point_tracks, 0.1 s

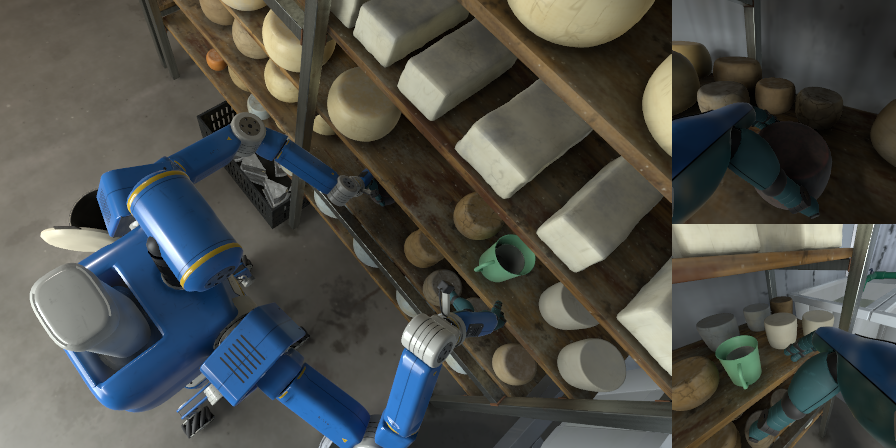R 293 158 911, 15 -36 92, 93 36 -1, 96, tips 15 -12 123, 21 105 124, 4 106 125. L 163 -123 1434, 61 38 70, -15 92 -37, 96, tips 15 12 123, 21 -111 121, 4 -107 124. Base. Camera 1953, 13 -36 -92
0: (480.5, 329.1, 0.800)
1: (446.0, 286.6, 0.912)
2: (496.6, 306.1, 0.910)
3: (0.015, -0.012, 0.123)
4: (0.021, 0.105, 0.124)
5: (0.004, 0.106, 0.125)
10: (363.3, 170.2, 1.351)
11: (381.4, 202.2, 1.413)
12: (384.9, 171.8, 1.456)
13: (0.015, 0.012, 0.123)
14: (0.021, -0.111, 0.121)
15: (0.004, -0.107, 0.124)
base: (0.000, 0.000, 0.000)

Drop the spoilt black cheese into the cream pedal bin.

0: (480.5, 328.7, 0.801)
1: (446.0, 286.3, 0.912)
2: (496.6, 305.8, 0.910)
5: (0.004, 0.107, 0.125)
10: (363.4, 169.9, 1.352)
11: (381.5, 200.6, 1.415)
12: (384.7, 172.7, 1.455)
13: (0.015, -0.005, 0.126)
14: (0.021, -0.097, 0.126)
15: (0.004, -0.094, 0.126)
